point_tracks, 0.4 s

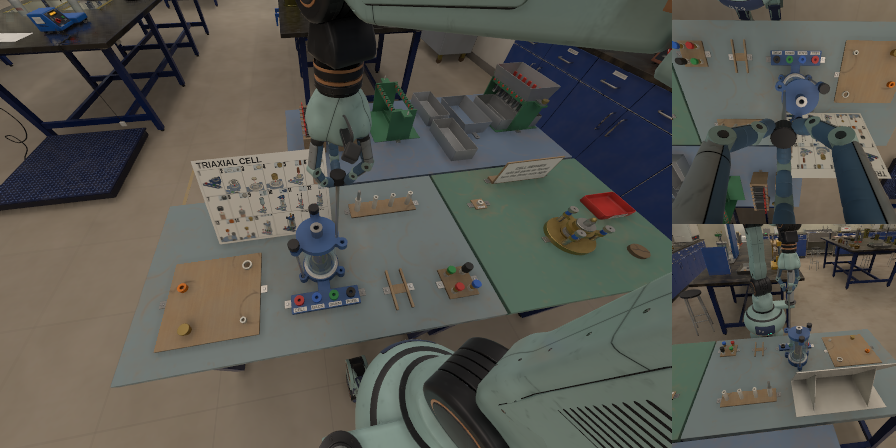R 3 -88 405, 0 57 82, -94 -28 20, 23, tips 0 -20 146, 17 9 146, -17 10 146. Base. Camera 718, 0 -57 -82
0: (337.2, 108.4, 0.307)
1: (348.0, 177.1, 0.401)
2: (325.6, 171.3, 0.410)
3: (0.000, -0.020, 0.146)
4: (0.017, 0.009, 0.146)
5: (-0.017, 0.010, 0.146)
base: (0.000, 0.000, 0.000)

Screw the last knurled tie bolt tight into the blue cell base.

0: (343.3, 111.7, 0.306)
1: (349.3, 178.7, 0.401)
2: (334.5, 175.0, 0.407)
3: (0.000, -0.008, 0.140)
4: (0.003, 0.000, 0.139)
5: (-0.003, 0.001, 0.138)
